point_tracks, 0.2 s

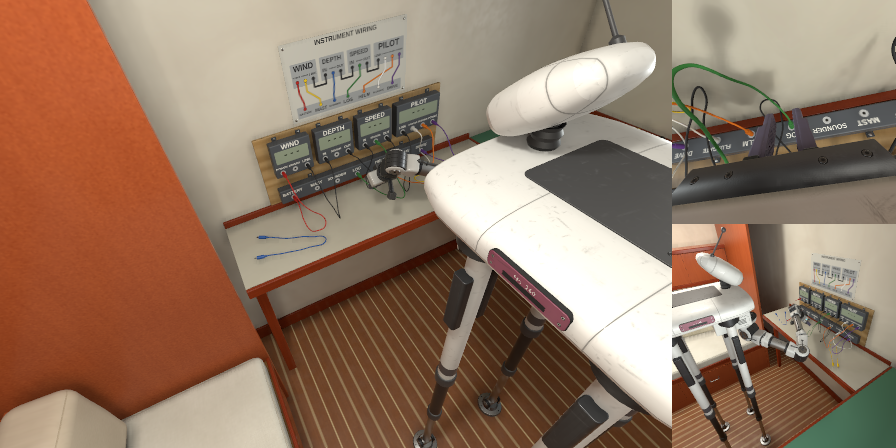R 146 -149 1309, -18 20 96, -90 37 -25, 25. Base. Camera 1705, -11 -72 -68
0: (384.3, 172.3, 1.194)
1: (379.3, 181.2, 1.315)
2: (368.9, 185.3, 1.304)
base: (0.000, 0.000, 0.000)

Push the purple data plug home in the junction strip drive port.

0: (396.5, 177.0, 1.169)
1: (390.3, 185.7, 1.290)
2: (379.9, 189.9, 1.279)
